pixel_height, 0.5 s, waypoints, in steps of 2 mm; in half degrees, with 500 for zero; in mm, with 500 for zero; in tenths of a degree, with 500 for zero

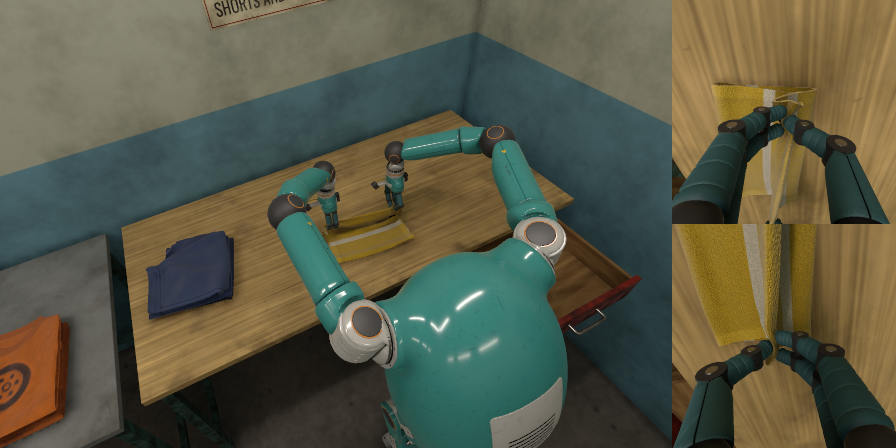R 132 981 985, 1 100 2, -32 -1 95, 0, tips 0 -20 143, 12 -2 144, -12 -3 145. L -98 980 903, 0 100 0, -33 0 95, 0, tips 0 8 145, 12 -5 146, -12 -6 146. Base. Camera 1871, -6 73 68, 100 8 0

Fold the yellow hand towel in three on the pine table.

R396211438518500506500t500518492i500488493m500486491 L332231438519500507500t500478487i500518491m500516492 B500500500
